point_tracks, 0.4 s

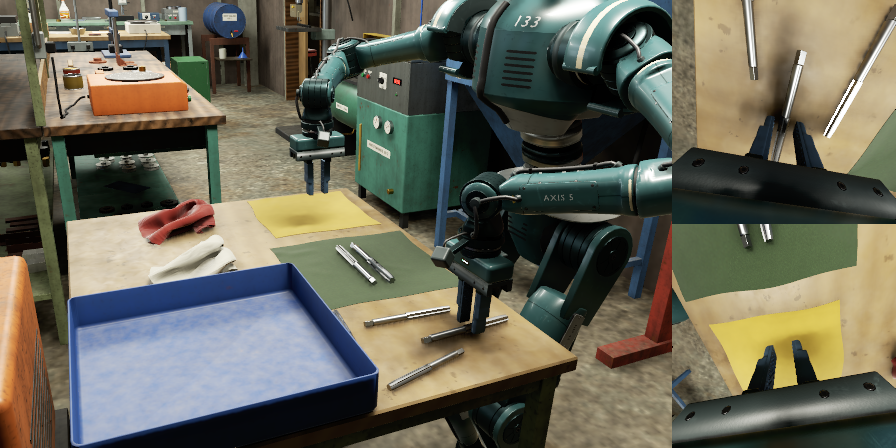R -42 -79 1350, -1 93 38, -92 14 -38, 24. L 215 152 969, -2 93 37, -43 -34 84, 28. Base. Camera 518, 2 -93 -37
0: (316.2, 134.1, 1.304)
1: (325.3, 186.1, 1.358)
2: (307.1, 188.5, 1.341)
10: (478.1, 249.9, 0.925)
11: (461.1, 311.8, 0.989)
12: (479.5, 326.0, 0.949)
base: (0.000, 0.000, 0.000)

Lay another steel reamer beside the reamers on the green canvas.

0: (316.2, 134.2, 1.304)
1: (325.4, 186.1, 1.358)
2: (307.1, 188.5, 1.342)
10: (477.2, 253.1, 0.927)
11: (460.1, 314.6, 0.992)
12: (478.6, 329.1, 0.951)
